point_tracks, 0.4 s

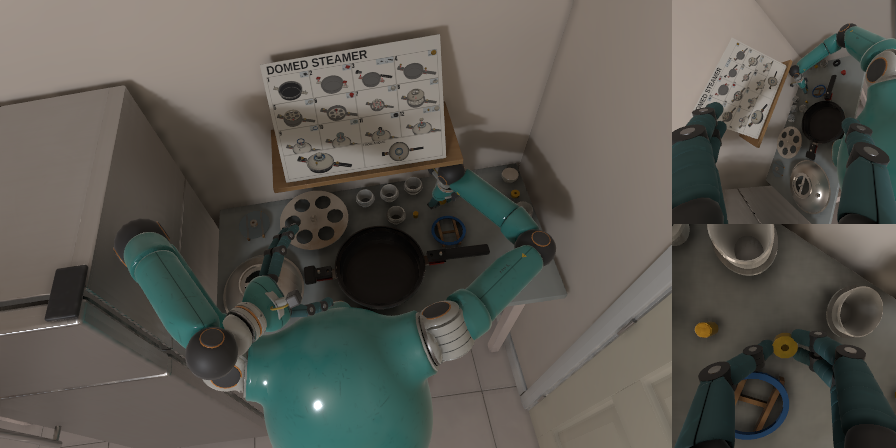R 339 -76 1518, 11 28 96, 80 -60 8, 18, tips 0 -19 145, 12 16 146, -12 17 146. L -51 78 837, 53 -44 73, 45 87 21, 126, tips 0 75 145, 12 -74 147, -12 -74 147. Base. Camera 2178, -12 -52 -85
0: (445.4, 186.0, 1.404)
1: (436.4, 202.7, 1.517)
2: (445.7, 195.7, 1.520)
3: (0.000, -0.019, 0.145)
4: (0.012, 0.016, 0.146)
5: (-0.012, 0.017, 0.146)
10: (262.8, 306.0, 0.750)
11: (324.8, 302.1, 0.852)
12: (286.9, 231.5, 0.822)
13: (0.000, 0.075, 0.145)
14: (0.012, -0.074, 0.147)
15: (-0.012, -0.074, 0.147)
base: (0.000, 0.000, 0.000)

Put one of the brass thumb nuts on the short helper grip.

0: (426.3, 196.9, 1.347)
1: (418.8, 205.7, 1.466)
2: (425.9, 203.0, 1.465)
3: (0.000, -0.007, 0.141)
4: (0.012, 0.007, 0.143)
5: (-0.012, 0.008, 0.143)
10: (262.7, 306.2, 0.750)
11: (324.7, 302.2, 0.852)
12: (286.8, 231.6, 0.822)
